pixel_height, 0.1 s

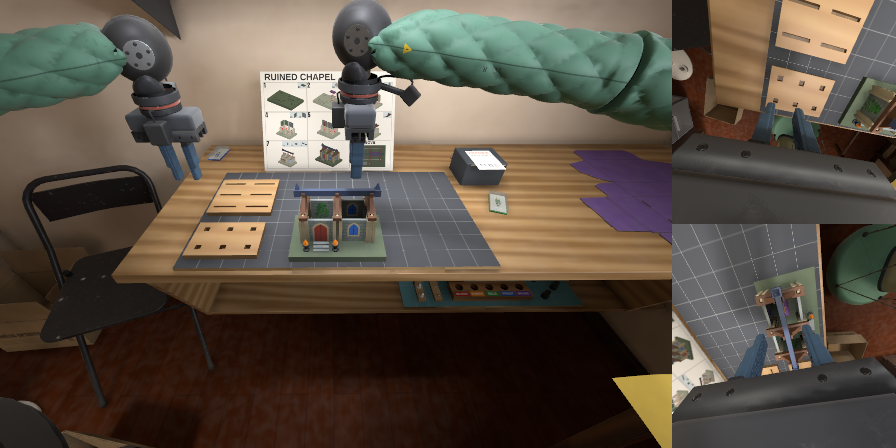R 38 263 490, 0 100 0, 1 0 -100, 50. L -296 282 487, 0 100 0, 100 0 1, 26. Camera 463, 0 65 76, 100 0 0

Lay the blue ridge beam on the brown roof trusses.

R378151224500500500500 L186172181
